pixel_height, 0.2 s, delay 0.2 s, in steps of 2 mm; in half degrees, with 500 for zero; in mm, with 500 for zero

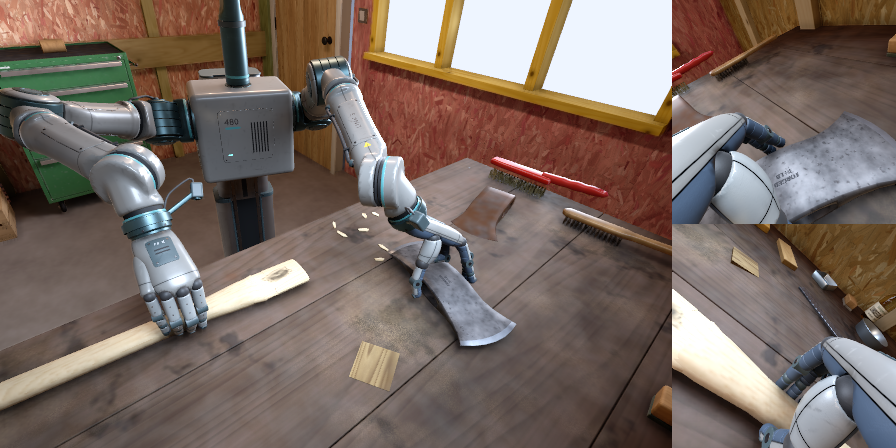R -207 445 392, 0 100 -1, 61 -1 -79, 37, tips 16 22 121, 21 75 123, 4 73 123, -12 71 119, -28 71 108. L 208 445 472, 12 94 -31, -93 -1 -37, 93, tips 15 8 122, 24 -102 120, 6 -103 123, -9 -32 79, -18 -32 70. Camera 1437, 2 57 82, 100 -4 0

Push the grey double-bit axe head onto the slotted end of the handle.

R191312494500500500485t502537484i499476495m500488496r500494499l500500500 L443283496500500500492t500493500i500503501m500506500r500500499l500500500
